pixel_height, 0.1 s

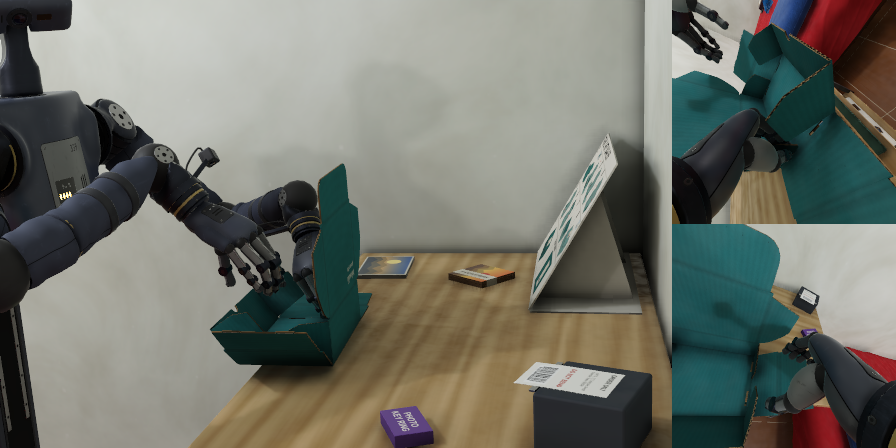R -151 359 1317, 17 97 19, 85 -5 -52, 75, tips 15 4 125, 21 95 126, 4 93 125, -12 94 121, -28 93 108. L -48 487 1557, 42 90 -11, 23 1 97, 0, tips 12 -42 124, 20 -53 126, 4 -53 123, -13 -52 121, -29 -52 109. Base. Camera 510, -1 21 98, 100 6 0

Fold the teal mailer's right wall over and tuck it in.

R237288147520519491493t500507500i500495500m500497500r500499500l499502499 L328317004502500503500t509460476i499523488m501509496r501504498l501502499 B500500500
